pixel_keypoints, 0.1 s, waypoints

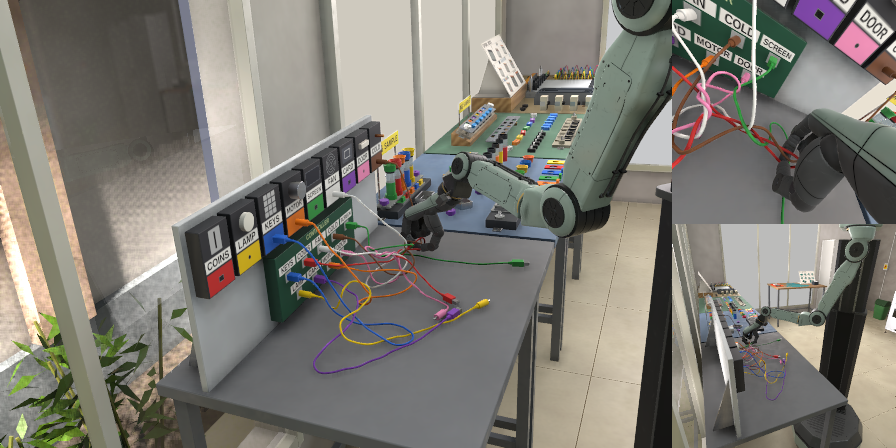R 219 68 1613, 4 95 32, -72 -19 66, 0, tips 23 46 129, 27 62 131, 8 54 75, -14 51 67. Base. Camera 1550, -8 -93 -36

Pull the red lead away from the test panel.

R585469501t500508496i500492495m500499500r500500500 B500500500
